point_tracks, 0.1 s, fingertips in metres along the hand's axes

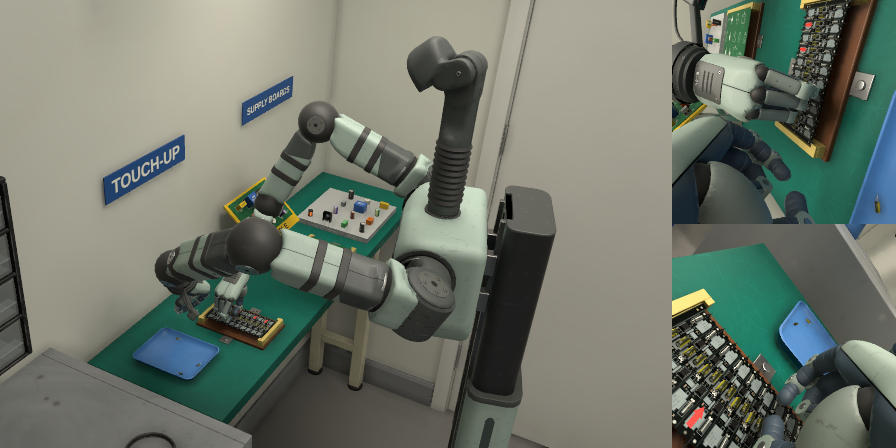R -235 212 1663, -13 90 42, -42 33 -85, 4, tips 14 27 91, 15 51 92, 5 37 62, -8 34 55. L -320 183 1592, -42 68 60, -59 30 -75, 5, tips 15 -27 91, 15 -52 91, 5 -36 62, -8 -34 55. Base. Camera 1049, 8 -87 -49
0: (234.3, 270.9, 1.613)
1: (233.2, 315.1, 1.673)
2: (227.4, 319.8, 1.653)
3 thumb: (0.014, 0.027, 0.091)
4 index: (0.015, 0.051, 0.092)
5 middle: (0.005, 0.037, 0.062)
6 ring: (-0.008, 0.034, 0.055)
10: (203.8, 272.4, 1.520)
11: (181.8, 310.1, 1.583)
12: (190.3, 305.7, 1.601)
13 thumb: (0.015, -0.027, 0.091)
14 index: (0.015, -0.052, 0.091)
15 middle: (0.005, -0.036, 0.062)
16 ring: (-0.008, -0.034, 0.055)
base: (0.000, 0.000, 0.000)

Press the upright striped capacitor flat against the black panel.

0: (234.4, 271.4, 1.614)
1: (233.2, 315.6, 1.674)
2: (227.6, 320.2, 1.654)
3 thumb: (0.014, 0.028, 0.091)
10: (203.9, 272.3, 1.520)
11: (181.8, 310.1, 1.583)
12: (190.4, 305.6, 1.601)
14 index: (0.016, -0.051, 0.091)
15 middle: (0.005, -0.037, 0.062)
